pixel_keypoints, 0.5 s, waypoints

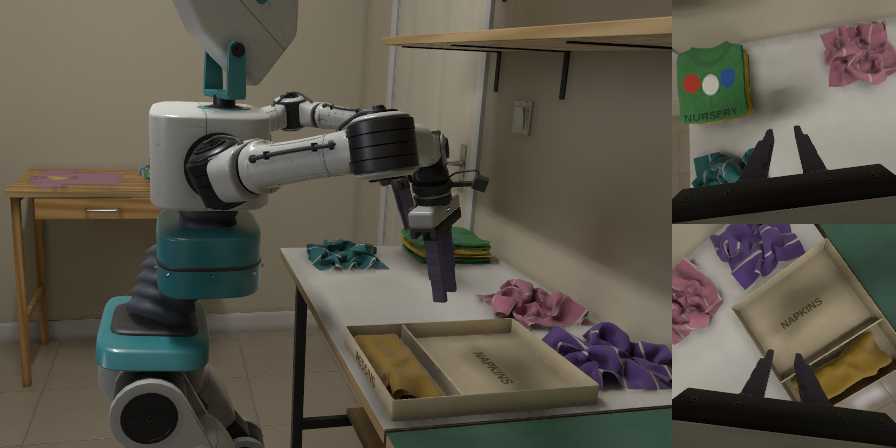R 196 120 1233, 15 95 26, -48 30 -82, 38. L 184 6 1663, 28 91 29, 22 24 -95, 37. Base. Camera 513, 5 -97 -23

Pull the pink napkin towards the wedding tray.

R621504544631584545631601546 L582454477599526479592519476 B500500500
